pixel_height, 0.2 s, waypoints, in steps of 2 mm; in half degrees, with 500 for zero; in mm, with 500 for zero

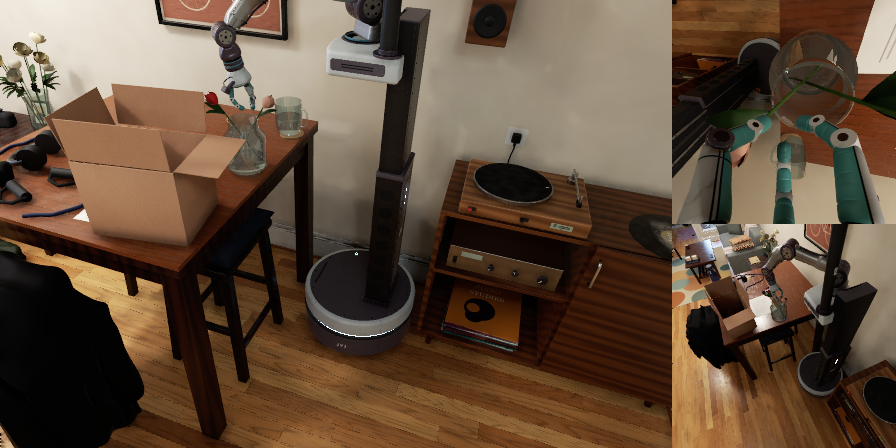R -267 577 1424, 22 97 10, -66 8 74, 30, tips 0 -22 123, 18 11 123, -19 11 123. Camera 1729, 2 59 81, 100 -3 0

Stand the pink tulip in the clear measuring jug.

R251110567500501500501t500500500i500500500m500500500
